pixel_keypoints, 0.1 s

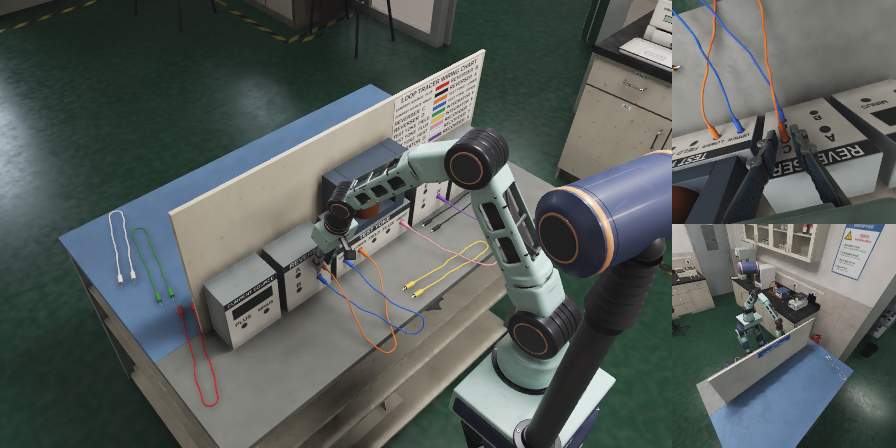R -34 97 1510, -20 54 82, -74 46 -48, 24. Base. Camera 2096, 0 -71 -70

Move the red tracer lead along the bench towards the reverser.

R497519481495549482482562482 B500500500
